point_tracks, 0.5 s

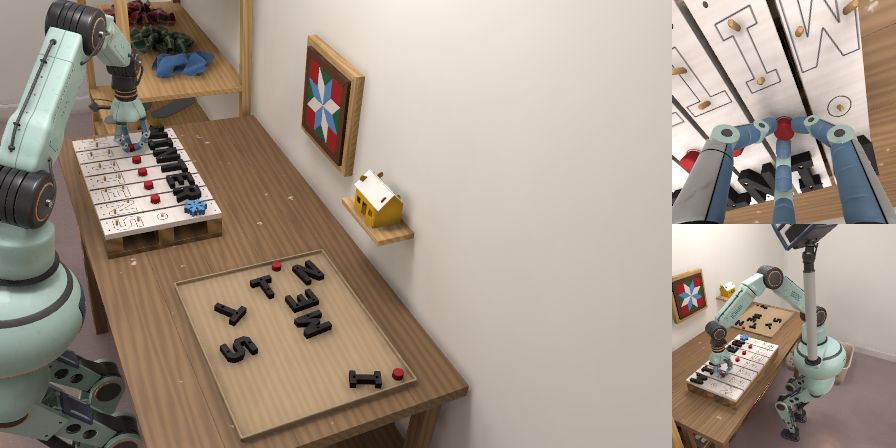R -586 -225 1907, -10 81 58, 43 -49 76, 18, tips 0 -17 146, 16 9 146, -14 8 146. Base. Camera 1077, 9 -81 -58
0: (126.4, 105.9, 1.837)
1: (125.4, 146.8, 1.892)
2: (134.3, 141.4, 1.921)
3: (0.000, -0.017, 0.146)
4: (0.016, 0.009, 0.146)
5: (-0.014, 0.008, 0.146)
base: (0.000, 0.000, 0.000)

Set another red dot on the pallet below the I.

0: (126.4, 105.9, 1.837)
1: (124.8, 147.2, 1.890)
2: (134.9, 141.0, 1.923)
3: (0.000, -0.021, 0.146)
4: (0.019, 0.010, 0.146)
5: (-0.018, 0.009, 0.147)
